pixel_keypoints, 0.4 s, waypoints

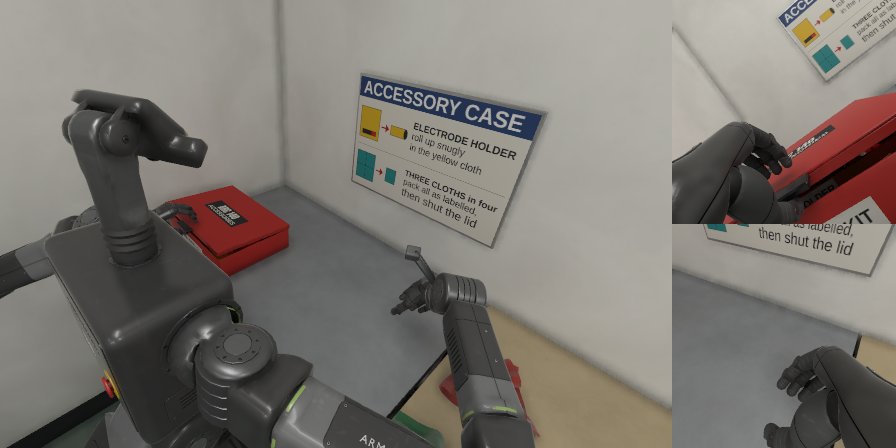R 151 187 758, -54 56 63, 56 -31 77, 40, tips 15 20 124, 21 74 126, 4 74 125, -13 75 122, -28 77 109. L -495 4 1099, 47 37 80, -57 82 -5, 35, tips 15 -21 124, 21 -71 126, 4 -71 125, -13 -72 122, -28 -74 109. Base. Camera 1559, 5 -83 -55

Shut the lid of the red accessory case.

R601583501559625505567609497t500500500i500499500m500500500r500500500l500500500 L324482508349516505360493506t500501500i500497500m500497500r500499500l500497500 B501500500
